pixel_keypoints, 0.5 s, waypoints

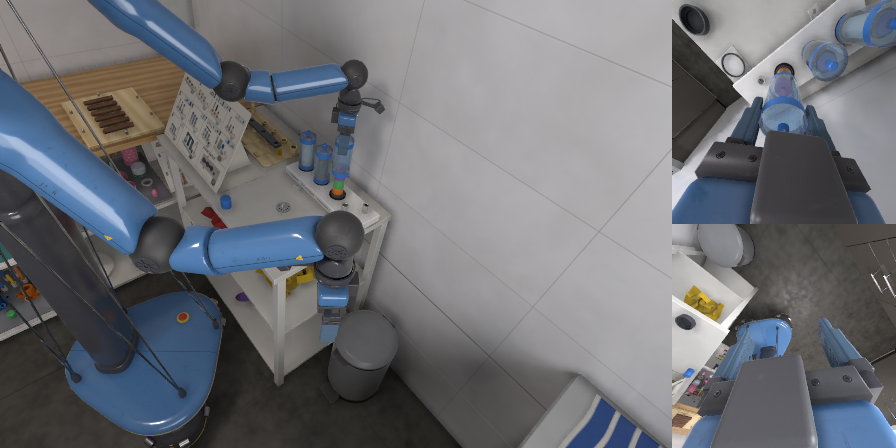R -18 170 758, -11 69 72, 4 73 -69, 94. L 24 -243 1200, -11 69 72, 11 -71 70, 58. Base. Camera 931, 11 -69 -72

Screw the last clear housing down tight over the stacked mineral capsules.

R496574500 L509362548505401540503419549 B500500500
